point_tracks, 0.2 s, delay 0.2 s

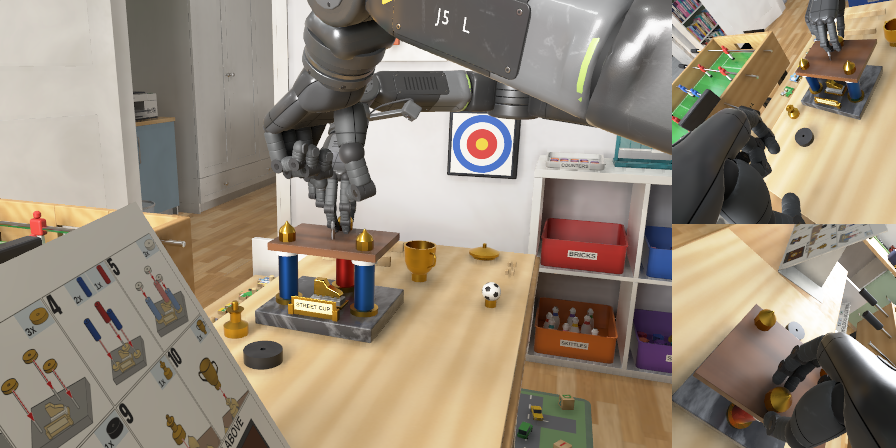R 14 -5 977, 0 97 26, -30 25 -92, 29, tips 15 25 124, 24 69 125, 6 69 125, -10 41 66, -22 39 59. L 1 -25 593, 12 94 32, 53 22 -82, 28, tips 16 -17 107, 16 -76 108, 6 -44 74, -10 -40 66, -21 -39 60. Base. Camera 1125, 0 -97 -25
0: (344.2, 144.5, 0.946)
1: (348.2, 216.1, 0.999)
2: (339.4, 223.5, 0.955)
3: (0.015, 0.025, 0.124)
4: (0.024, 0.069, 0.125)
5: (0.006, 0.069, 0.125)
6: (-0.010, 0.041, 0.066)
7: (-0.022, 0.039, 0.059)
10: (320.0, 71.1, 0.554)
11: (349.2, 202.1, 0.573)
12: (323.1, 193.2, 0.612)
13: (0.016, -0.017, 0.107)
14: (0.016, -0.076, 0.108)
15: (0.006, -0.044, 0.074)
16: (-0.010, -0.040, 0.066)
17: (-0.021, -0.039, 0.060)
base: (0.000, 0.000, 0.000)

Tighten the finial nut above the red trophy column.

0: (345.2, 144.7, 0.946)
1: (336.6, 216.8, 0.996)
2: (353.0, 223.3, 0.956)
4: (0.024, 0.068, 0.125)
7: (-0.021, 0.039, 0.059)
10: (320.0, 71.4, 0.554)
11: (349.2, 202.4, 0.573)
12: (323.2, 193.4, 0.612)
